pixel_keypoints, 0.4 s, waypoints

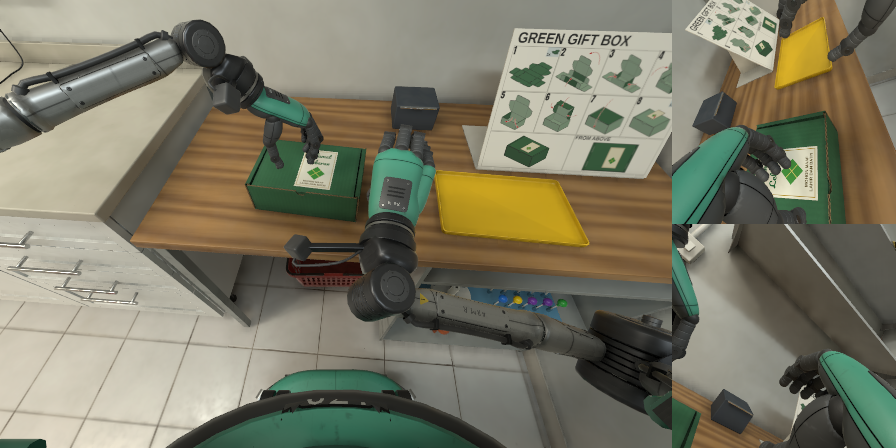R 86 -91 418, 21 -34 92, 13 -92 -37, 62, tips 15 8 124, 21 85 125, 4 86 125, -13 86 122, -27 88 109. L -80 -125 504, -3 62 78, -94 25 -23, 45, tips 15 -18 125, 21 -77 126, 4 -78 126, -13 -77 122, -28 -79 110. Base. Head 0 49. Camera 481, 0 -57 -82

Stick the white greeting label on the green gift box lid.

R550436501547454503557373499t500500500i500500500m500500500r500500500l500500500 L392274445389385450433373459t500509500i500491500m500493499r500491500l500491500 B500500500
